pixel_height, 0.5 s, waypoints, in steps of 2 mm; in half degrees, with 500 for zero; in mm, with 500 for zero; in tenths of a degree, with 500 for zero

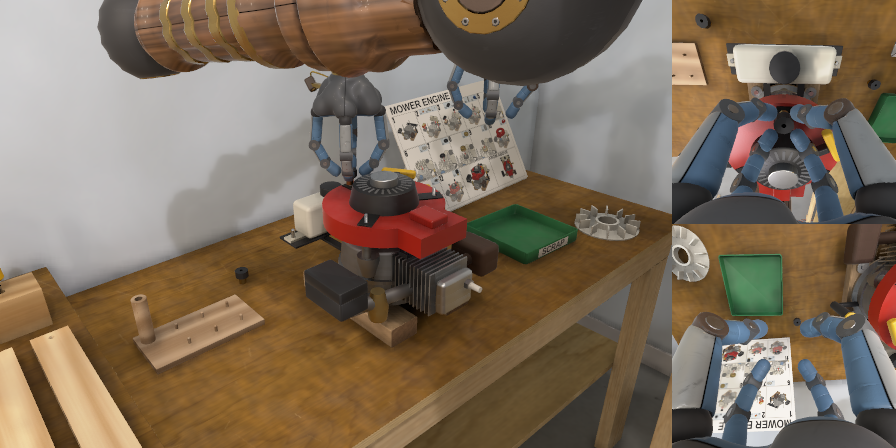R 300 321 1132, 0 100 0, -98 0 20, 65, tips 0 -42 178, 42 0 179, 0 42 179, -42 0 179. L 11 388 1012, 0 100 0, 10 0 100, 31, tips 0 25 179, 26 0 178, 0 -26 178, -26 0 178. Base. Camera 1373, -2 45 89, 100 4 0

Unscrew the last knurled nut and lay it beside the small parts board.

R488109526500500500499t500500500i500500500m500499500r500500500 L349166492500432500474t500472484i463500476m500538476r537500477 B500500500
